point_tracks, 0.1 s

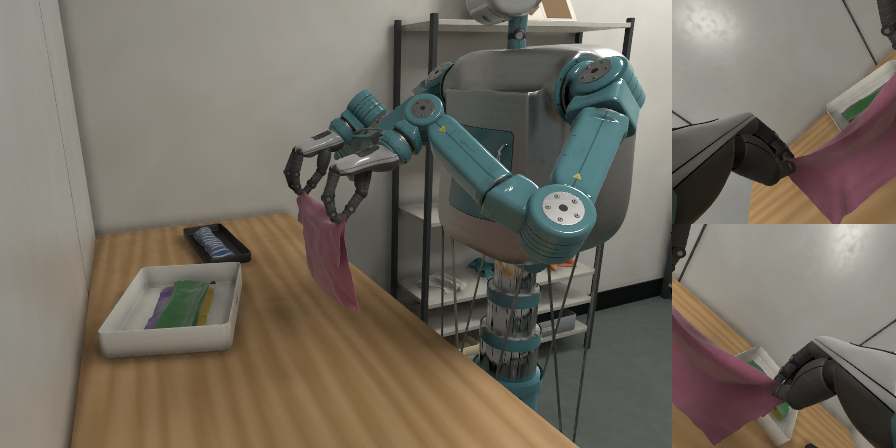R -70 -73 1110, -24 95 19, -91 -15 -39, 0, tips 15 42 123, 20 56 125, 4 57 124. L 8 -14 905, -24 95 19, 91 15 39, 0, tips 14 -42 123, 19 -56 125, 4 -54 124. Base. Camera 532, -2 -96 -29
0: (315.5, 133.5, 1.087)
1: (306.8, 189.6, 1.114)
2: (298.0, 187.9, 1.106)
3: (0.015, 0.042, 0.123)
4: (0.020, 0.056, 0.125)
5: (0.004, 0.057, 0.124)
10: (356.6, 147.6, 0.882)
11: (344.6, 215.9, 0.909)
12: (334.3, 214.0, 0.901)
13: (0.014, -0.042, 0.123)
14: (0.019, -0.056, 0.125)
15: (0.004, -0.054, 0.124)
base: (0.000, 0.000, 0.000)

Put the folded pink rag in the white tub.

0: (315.5, 133.5, 1.087)
1: (306.8, 189.5, 1.114)
2: (298.1, 187.9, 1.106)
3: (0.018, 0.064, 0.113)
4: (0.020, 0.043, 0.119)
5: (0.004, 0.049, 0.121)
13: (0.018, -0.064, 0.113)
14: (0.020, -0.040, 0.118)
15: (0.005, -0.048, 0.121)
base: (0.001, -0.001, -0.001)
